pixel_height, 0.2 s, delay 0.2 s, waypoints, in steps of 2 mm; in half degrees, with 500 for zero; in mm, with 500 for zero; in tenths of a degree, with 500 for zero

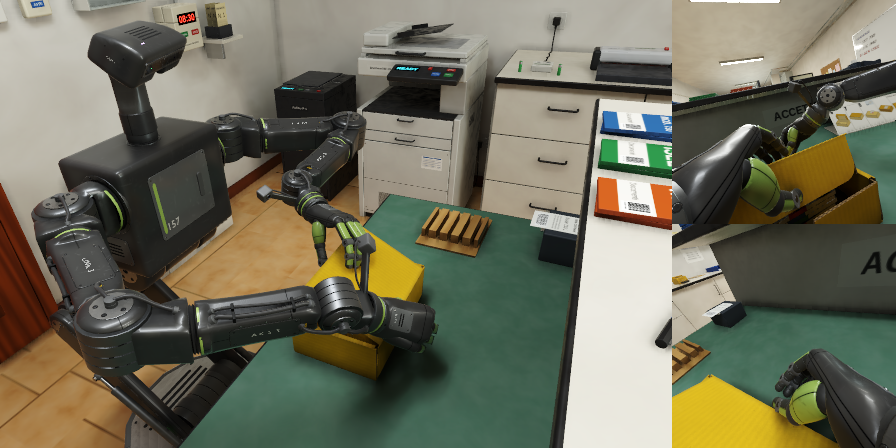R 109 590 637, 13 70 70, 95 10 -28, 6, tips 15 36 125, 21 57 125, 4 57 125, -12 58 122, -27 61 109. L -19 534 727, 14 71 -69, -68 57 45, 50, tips 16 -13 124, 21 -78 125, 4 -79 125, -13 -80 122, -28 -81 109. Base. Camera 1460, -2 52 85, 100 5 0

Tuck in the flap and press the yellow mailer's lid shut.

R410317434500500500506t499496500i500500500m500500500r500501500l500500500 L333267458510498512502t500500500i500498500m500499500r500499499l500500500 B500500500
